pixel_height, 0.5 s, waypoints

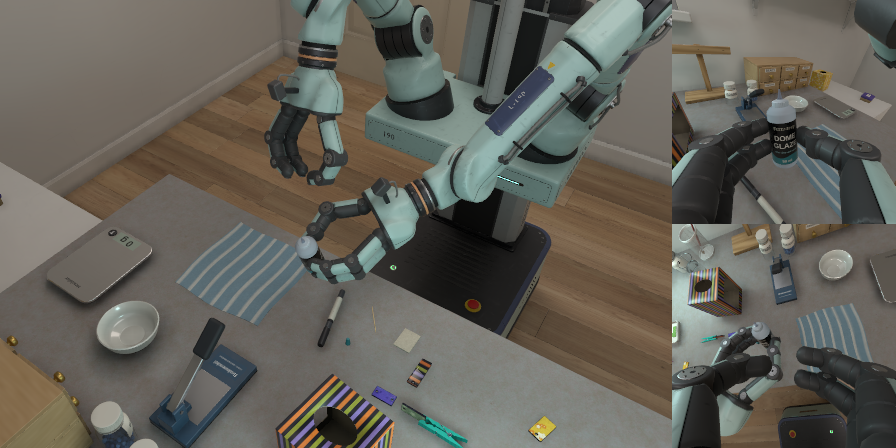R -51 588 727, -13 91 -40, -66 22 72, 26, tips 0 -25 159, 15 23 160, -15 23 160. L -32 683 655, -88 36 -30, -37 -17 91, 29, tips 0 25 176, 15 -26 178, -15 -26 178. Camera 843, 0 69 73, 100 0 0

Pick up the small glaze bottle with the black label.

R300191243500500501501t500500500i500500500m500500500 L307248158466521516485t500479492i500519494m500519494
